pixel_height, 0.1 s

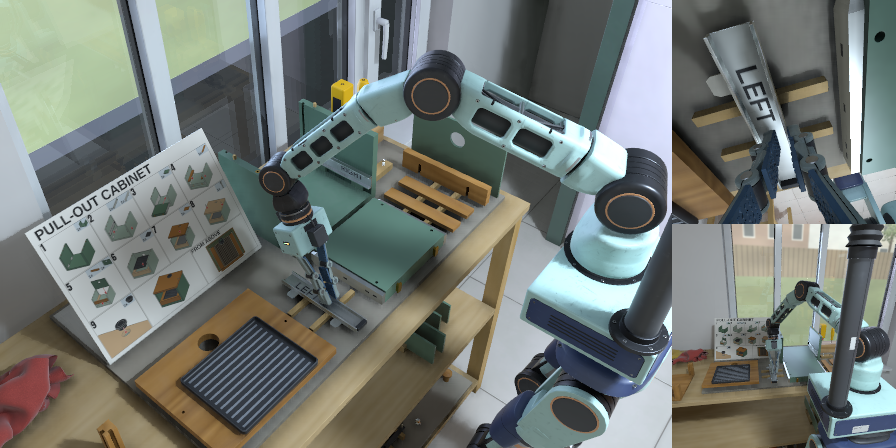R -22 1070 943, 31 92 -26, 65 -1 76, 13. Base. Camera 1119, 0 68 73, 100 0 0

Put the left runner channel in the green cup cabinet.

R321296046494500493501
